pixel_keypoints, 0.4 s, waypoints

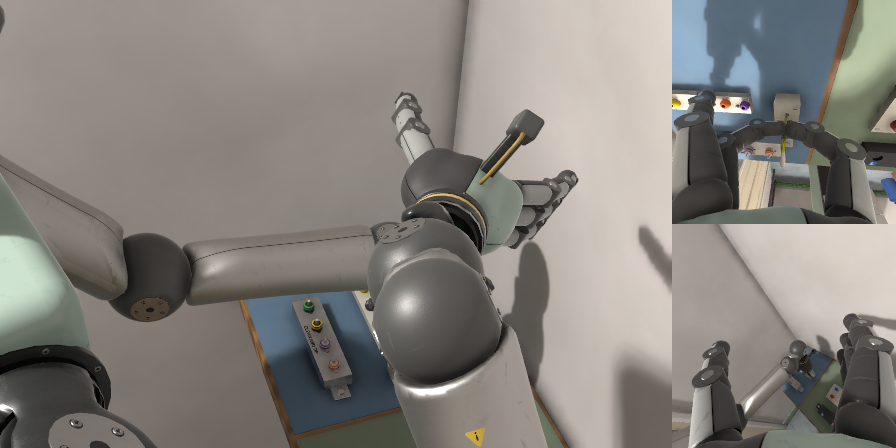R 122 -59 892, 27 -40 88, 83 55 0, 126, tips 0 -75 145, 23 74 147, 0 74 147, -23 74 147. L 93 174 1405, -17 71 68, 25 70 -67, 0, tips 0 9 128, 23 -82 144, 0 -5 130, -23 -89 140. Base. Camera 1902, 1 -74 -67

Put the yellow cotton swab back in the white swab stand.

R617478500570326500711467500 L588609505570707504565686506t500492495i500500500m500513491r500500500 B500500500
